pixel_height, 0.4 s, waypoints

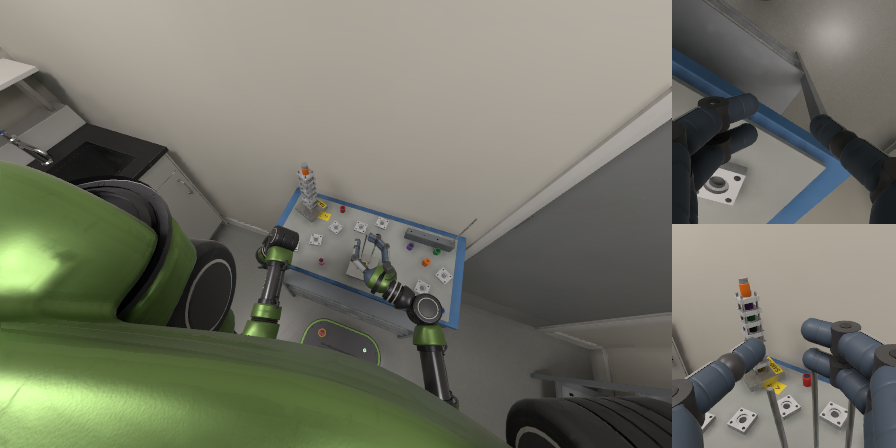R 87 604 282, -30 0 95, 95 0 30, 24, tips 0 -21 145, 12 20 146, -12 20 147. L -231 851 287, 0 100 0, -99 0 -17, 35, tips 0 27 145, 12 -25 147, -12 -25 147. Base. Camera 910, 0 87 49, 100 0 0

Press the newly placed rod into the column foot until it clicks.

R349240304500500500501t500500500i500500500m500500500 L276266058500500500501t500500500i500500501m500500501 B500500500
